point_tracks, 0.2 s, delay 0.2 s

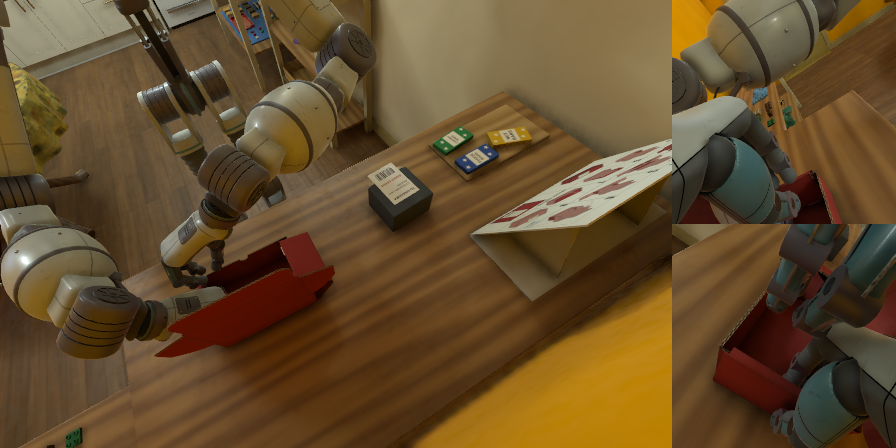R -267 218 679, -3 58 81, 89 -35 28, 4, tips 22 47 151, 29 71 153, 6 71 152. L -269 93 628, -1 59 81, 85 -42 31, 12, tips 22 -40 153, 30 -70 155, 5 -74 155. Base. Camera 688, -11 -51 -85
0: (198.0, 300.1, 0.581)
1: (210.8, 322.3, 0.676)
2: (221.3, 317.7, 0.682)
3: (0.022, 0.047, 0.151)
4: (0.029, 0.071, 0.153)
5: (0.006, 0.071, 0.152)
10: (182.2, 236.0, 0.531)
11: (212.9, 264.3, 0.633)
12: (197.9, 271.4, 0.623)
13: (0.022, -0.040, 0.153)
14: (0.030, -0.070, 0.155)
15: (0.005, -0.074, 0.155)
base: (0.000, 0.000, 0.000)

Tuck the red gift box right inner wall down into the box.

0: (200.4, 301.6, 0.589)
1: (213.3, 322.9, 0.684)
2: (222.1, 319.0, 0.689)
3: (0.026, 0.075, 0.138)
4: (0.029, 0.054, 0.145)
5: (0.006, 0.065, 0.149)
10: (170.7, 249.5, 0.537)
11: (200.4, 276.5, 0.637)
12: (190.8, 281.0, 0.631)
13: (0.021, -0.048, 0.153)
14: (0.030, -0.065, 0.155)
15: (0.005, -0.064, 0.155)
